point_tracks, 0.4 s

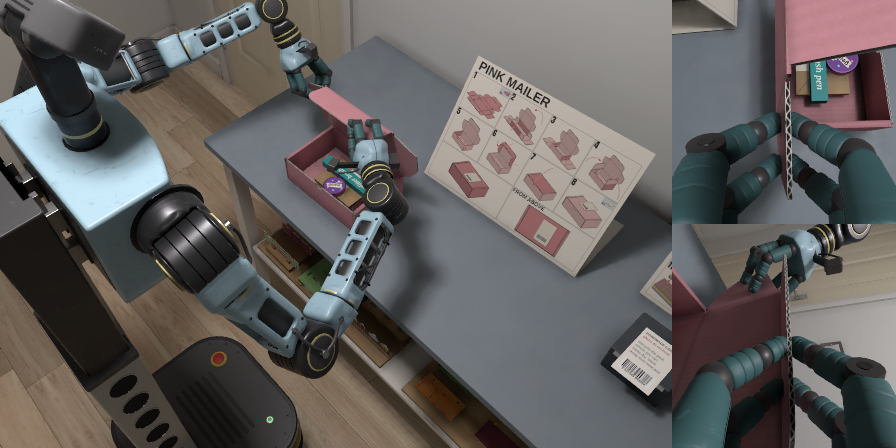R 50 -199 1340, -19 -72 66, 10 -69 -72, 0, tips 19 -3 129, 19 9 130, -19 7 130, -19 -5 130. L -40 -298 1496, 45 78 44, -74 60 -30, 0, tips 19 5 130, 19 -7 130, -19 -6 130, -19 6 130. Base. Camera 1981, -4 -60 -80
0: (372.4, 165.6, 1.260)
1: (358.4, 130.7, 1.347)
2: (359.6, 123.0, 1.333)
3: (0.019, -0.003, 0.129)
4: (0.019, 0.009, 0.130)
5: (-0.019, 0.007, 0.130)
6: (-0.019, -0.005, 0.130)
10: (292.6, 47.2, 1.443)
11: (314.2, 96.3, 1.493)
12: (320.7, 91.6, 1.499)
13: (0.019, 0.005, 0.130)
14: (0.019, -0.007, 0.130)
15: (-0.019, -0.006, 0.130)
16: (-0.019, 0.006, 0.130)
base: (0.000, 0.000, 0.000)

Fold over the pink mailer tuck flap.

0: (372.9, 180.8, 1.299)
1: (360.5, 136.0, 1.365)
2: (358.4, 130.8, 1.347)
3: (0.019, 0.019, 0.115)
4: (0.019, -0.028, 0.103)
5: (-0.019, -0.028, 0.102)
6: (-0.019, 0.030, 0.102)
10: (292.7, 47.1, 1.443)
11: (314.1, 96.2, 1.493)
12: (320.6, 91.6, 1.499)
13: (0.018, -0.020, 0.113)
14: (0.019, 0.029, 0.102)
15: (-0.019, 0.028, 0.102)
16: (-0.019, -0.028, 0.103)
